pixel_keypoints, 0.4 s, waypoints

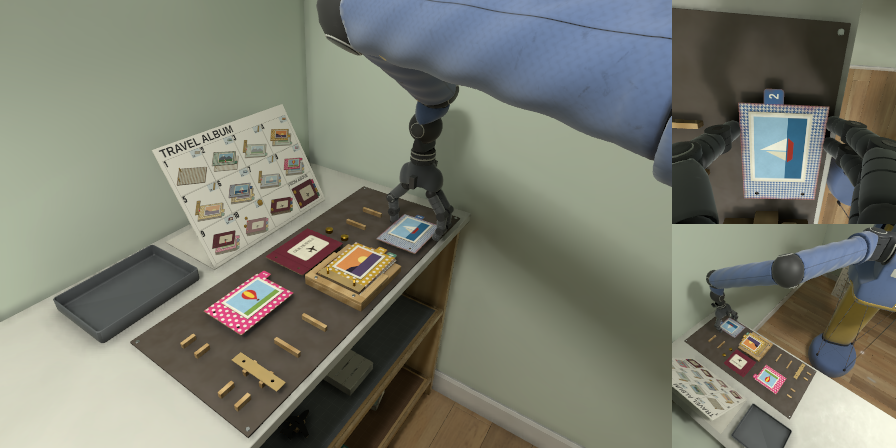R 213 -1 1150, 2 85 52, 80 30 -52, 108, tips 0 -67 176, 15 63 178, -15 64 178. Base. Camera 633, 0 -85 -53

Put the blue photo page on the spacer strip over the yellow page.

R583436499561487496599506503t500512501i500490501m500491501
